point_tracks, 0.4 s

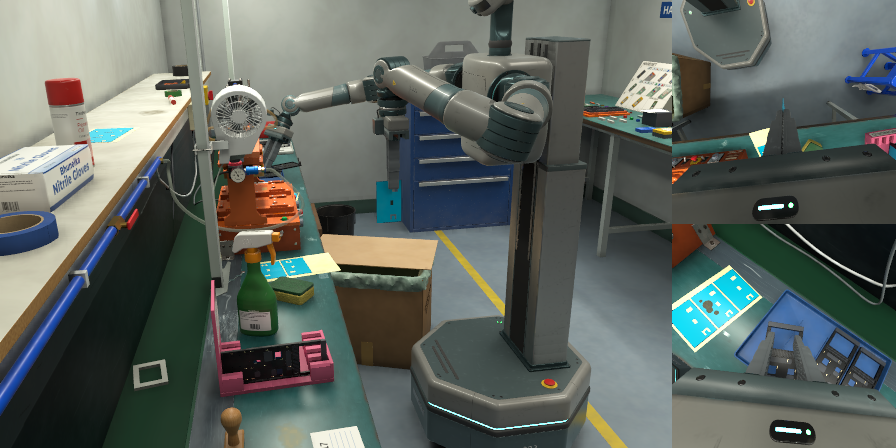R -279 -222 2346, -40 91 0, -59 -26 77, 35. L 137 -97 1451, 4 94 33, 13 32 -94, 0. Base. Camera 632, -3 -94 -33
0: (275.6, 137.4, 2.346)
1: (266.6, 167.0, 2.325)
2: (259.6, 164.4, 2.367)
10: (391.7, 132.8, 1.411)
11: (393.0, 183.5, 1.441)
12: (391.1, 181.3, 1.460)
base: (0.000, 0.000, 0.000)

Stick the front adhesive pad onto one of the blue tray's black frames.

0: (288.3, 138.1, 2.339)
1: (289.1, 168.2, 2.306)
2: (275.0, 167.0, 2.331)
10: (391.7, 132.9, 1.411)
11: (393.0, 183.6, 1.441)
12: (391.1, 181.4, 1.460)
